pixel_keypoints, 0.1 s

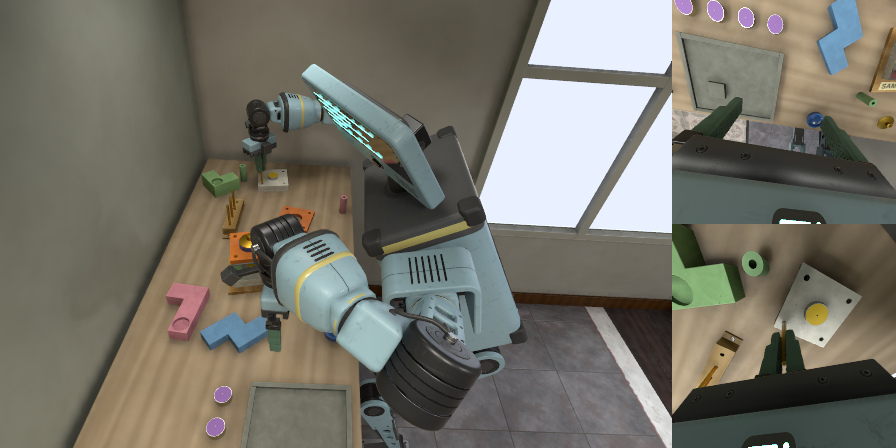R -267 -200 1467, -7 76 64, 68 -43 59, 7. L -108 184 799, -7 77 64, 5 -64 77, 110. Base. Camera 1717, 7 -77 -64

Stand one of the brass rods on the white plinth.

R423372502423418504427416500 B500500500
